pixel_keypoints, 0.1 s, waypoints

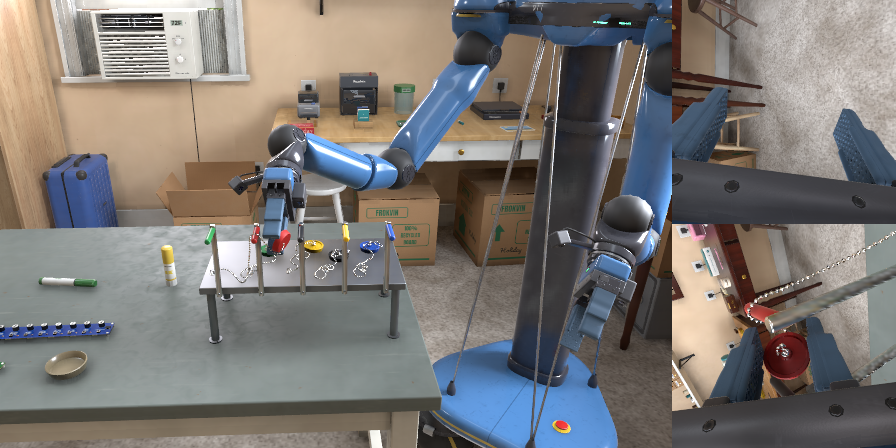R -105 27 917, -5 81 -58, 4 58 81, 39. L 380 174 843, -48 83 -28, 12 38 92, 94. Camera 636, 0 -92 -40

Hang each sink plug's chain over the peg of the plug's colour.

R449488529437559534442582529 L767567500
